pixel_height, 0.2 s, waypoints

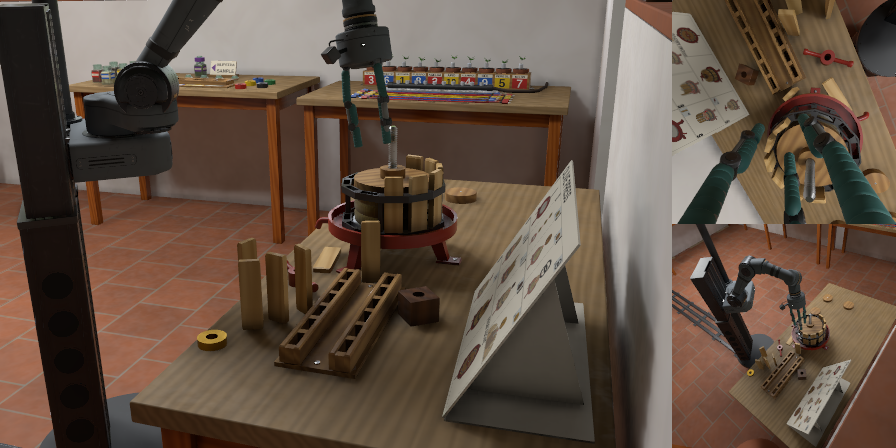R 73 278 1326, 13 97 -18, -99 15 5, 57. Base. Camera 556, -1 32 95, 100 2 0

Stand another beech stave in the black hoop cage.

R374163236505525503500 B500500500
